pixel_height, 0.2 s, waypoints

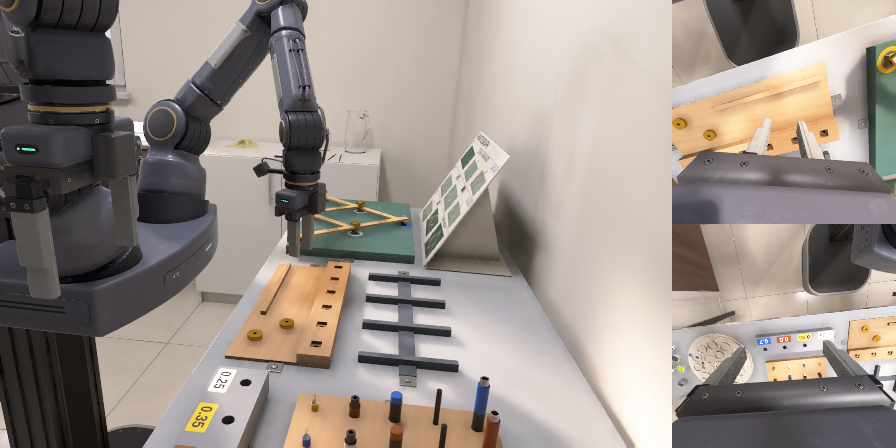R -218 175 413, 0 100 0, 14 0 99, 110. L -56 342 888, 0 100 1, 47 -1 88, 37. Base. Camera 430, 1 31 95, 100 -4 0

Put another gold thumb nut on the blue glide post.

R090254255500500500500 L296256088499487500500 B500500500
